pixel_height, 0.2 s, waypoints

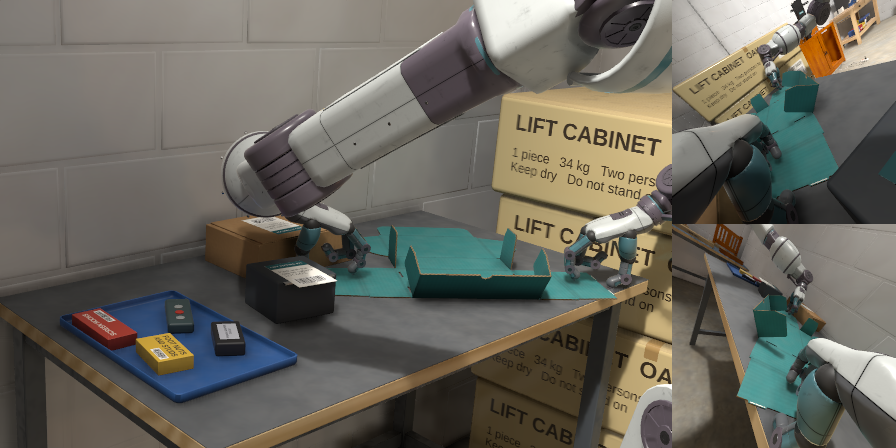R 554 560 1662, -17 99 1, -98 -17 5, 33, tips 22 21 139, 23 96 141, 9 54 93. L 31 559 1604, 16 99 5, -94 17 -29, 34, tips 22 -21 139, 23 -97 141, 9 -54 93. Base. Camera 571, 2 27 96, 100 -6 0

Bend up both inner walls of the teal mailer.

R591284003499500500501t502498501i499500500m500500500 L334278004499500500501t501501501i500500501m500499500 B500500500
